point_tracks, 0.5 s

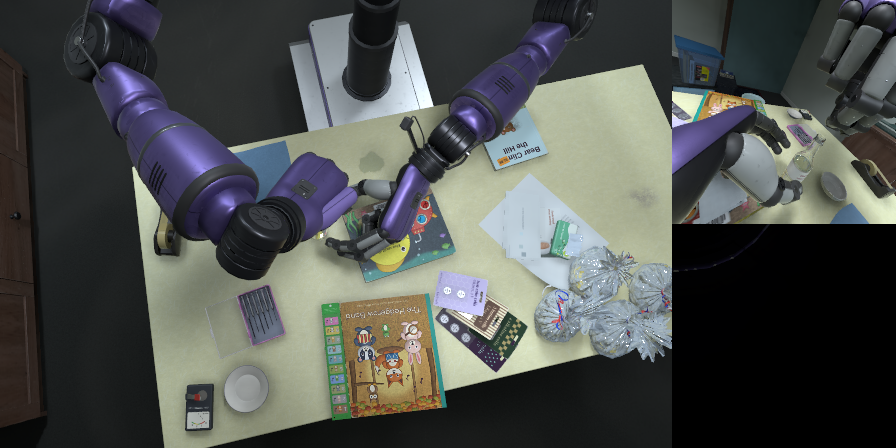R -61 -39 952, 0 24 97, 54 -82 21, 17, tips 27 58 218, 41 102 220, 11 101 219, -18 73 103, -38 72 94. L 2 -6 1096, -85 15 50, -3 -97 24, 79, tips 26 -30 218, 41 -135 219, 11 -136 219, -17 -70 114, -38 -69 103. Camera 1157, 0 -25 -97
0: (302.9, 187.0, 0.835)
1: (301.9, 211.8, 0.948)
2: (311.3, 198.1, 0.956)
3: (0.027, 0.058, 0.218)
4: (0.041, 0.102, 0.220)
5: (0.011, 0.101, 0.219)
6: (-0.018, 0.073, 0.103)
7: (-0.038, 0.072, 0.094)
10: (379.3, 212.7, 1.036)
11: (335.2, 201.6, 1.108)
12: (336.6, 240.1, 1.084)
13: (0.026, -0.030, 0.218)
14: (0.041, -0.135, 0.219)
15: (0.011, -0.136, 0.219)
16: (-0.017, -0.070, 0.114)
17: (-0.038, -0.069, 0.103)

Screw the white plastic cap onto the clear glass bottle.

0: (309.7, 189.1, 0.848)
1: (309.8, 210.5, 0.962)
2: (315.3, 202.4, 0.967)
3: (0.027, 0.063, 0.217)
4: (0.041, 0.099, 0.219)
5: (0.011, 0.098, 0.218)
7: (-0.037, 0.071, 0.095)
10: (361.0, 214.9, 1.046)
11: (318.5, 206.4, 1.116)
12: (319.7, 240.2, 1.095)
13: (0.026, -0.035, 0.218)
14: (0.041, -0.130, 0.219)
15: (0.011, -0.130, 0.219)
16: (-0.017, -0.070, 0.115)
17: (-0.037, -0.069, 0.104)
